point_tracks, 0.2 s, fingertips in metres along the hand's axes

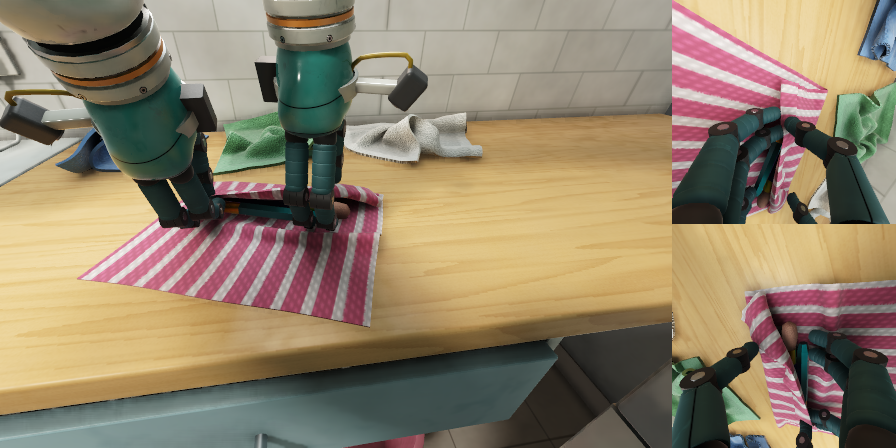R -10 -33 310, 5 67 74, -20 73 -65, 55, tips 0 -37 145, 12 35 146, -12 36 147. L -139 -27 303, -7 44 90, -15 -89 42, 0, tips 0 9 145, 12 -12 147, -12 -5 147. Base. Head -11 35. Camera 1059, 0 -82 -57
0: (315.3, 76.3, 0.221)
1: (333.2, 171.0, 0.335)
2: (317.7, 217.1, 0.286)
3 thumb: (0.000, -0.037, 0.145)
4 index: (0.012, 0.035, 0.146)
5 middle: (-0.012, 0.036, 0.147)
10: (144.4, 106.9, 0.196)
11: (204.3, 189.3, 0.307)
12: (203.3, 205.7, 0.299)
13 thumb: (0.000, 0.009, 0.145)
14 index: (0.012, -0.012, 0.147)
15 middle: (-0.012, -0.005, 0.147)
base: (0.000, 0.000, 0.000)
head: (-0.193, 0.609)

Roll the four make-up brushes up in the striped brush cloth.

0: (313.9, 77.1, 0.220)
1: (331.5, 176.1, 0.328)
2: (320.0, 211.2, 0.292)
3 thumb: (0.000, -0.025, 0.145)
4 index: (0.012, 0.023, 0.146)
5 middle: (-0.012, 0.024, 0.147)
10: (144.5, 107.0, 0.196)
11: (204.3, 189.5, 0.308)
12: (203.4, 205.7, 0.299)
15 middle: (-0.012, -0.003, 0.146)
